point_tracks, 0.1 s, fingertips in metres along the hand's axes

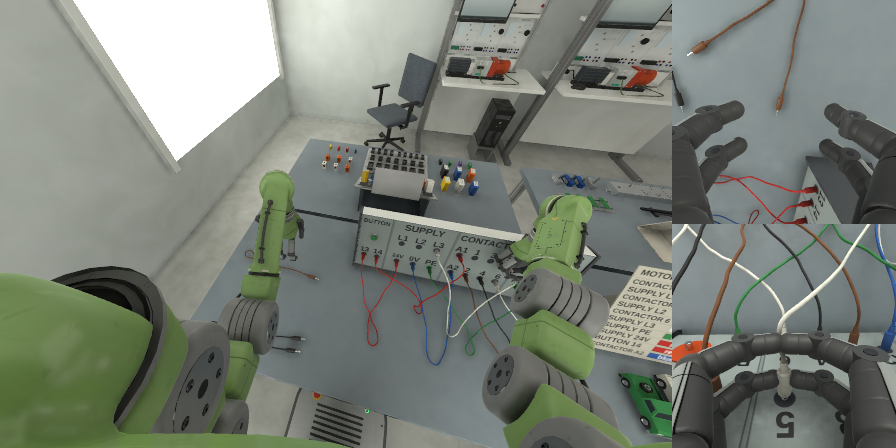R 558 166 715, -5 78 62, -97 -18 15, 0, tips 19 -7 129, 18 4 128, -18 11 131, -18 -12 132. L -142 71 738, 0 64 77, 14 -76 63, 68, tips 18 42 144, 18 -42 144, -18 -42 144, -18 42 144. Base. Head 14 50. Camera 1664, 0 -64 -77
0: (532.2, 248.0, 0.641)
1: (513.2, 275.5, 0.714)
2: (506.4, 274.2, 0.717)
3 thumb: (0.019, -0.007, 0.129)
4 index: (0.018, 0.004, 0.128)
5 middle: (-0.018, 0.011, 0.131)
6 ring: (-0.018, -0.012, 0.132)
10: (285.5, 221.1, 0.646)
11: (295.1, 234.0, 0.766)
12: (288.2, 256.0, 0.710)
13 thumb: (0.018, 0.042, 0.144)
14 index: (0.018, -0.042, 0.144)
15 middle: (-0.018, -0.042, 0.144)
16 ring: (-0.018, 0.042, 0.144)
base: (0.000, 0.000, 0.000)
head: (0.252, 0.875)

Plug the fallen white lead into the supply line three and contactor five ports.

0: (531.2, 245.7, 0.647)
1: (512.5, 273.2, 0.720)
2: (505.7, 271.9, 0.723)
3 thumb: (0.018, 0.000, 0.124)
4 index: (0.018, -0.005, 0.122)
5 middle: (-0.018, -0.007, 0.121)
6 ring: (-0.018, 0.007, 0.121)
10: (285.7, 220.9, 0.646)
11: (295.2, 233.9, 0.766)
12: (288.3, 255.8, 0.711)
